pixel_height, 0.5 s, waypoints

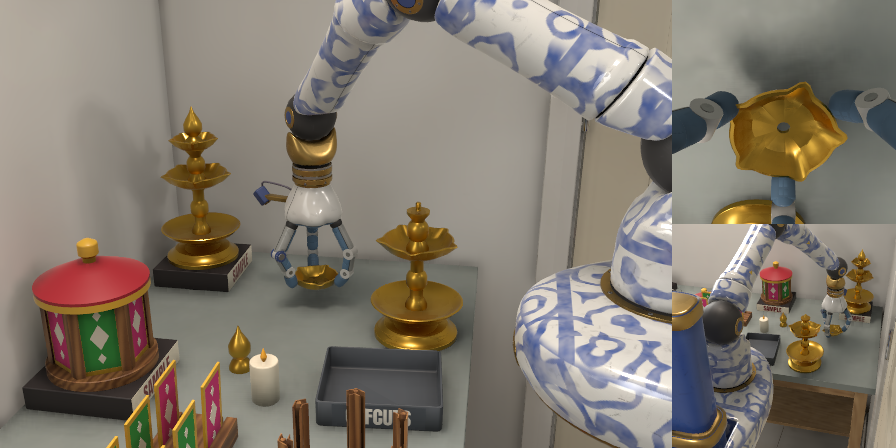R -41 504 1101, 0 100 1, 83 0 56, 66, tips 0 -40 146, 35 20 147, -37 21 147. Base. Camera 555, -1 36 93, 100 2 0

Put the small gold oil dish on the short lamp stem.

R332190193525458521485t500504499i493498498m508496498 B500500500
